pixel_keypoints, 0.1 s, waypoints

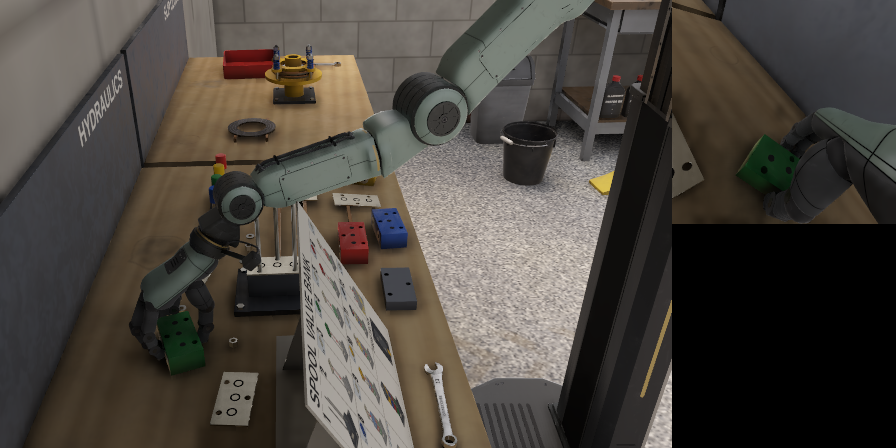R -259 191 1081, 0 87 50, -91 20 -35, 53, tips 20 20 149, 31 92 150, 8 93 150, -13 48 80. Base. Camera 733, 1 -87 -50

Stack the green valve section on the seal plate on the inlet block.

R335580499361663496327675502t503540489i498477495m499478493r500500496 B499500500
